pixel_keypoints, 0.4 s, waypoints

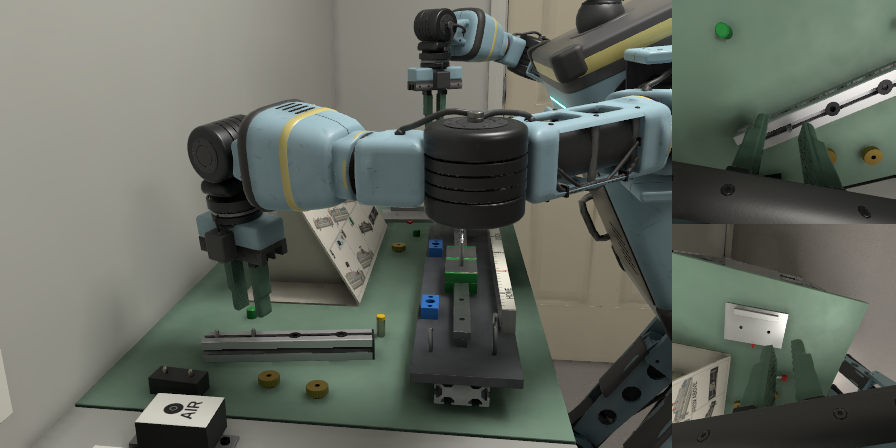R 220 -227 1460, 3 96 28, 96 -11 27, 16. L -110 103 853, 10 93 36, 79 15 -60, 31. Base. Camera 1268, -3 -96 -28

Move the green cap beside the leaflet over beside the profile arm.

R597266500 L400475606427586625395585599 B500500500
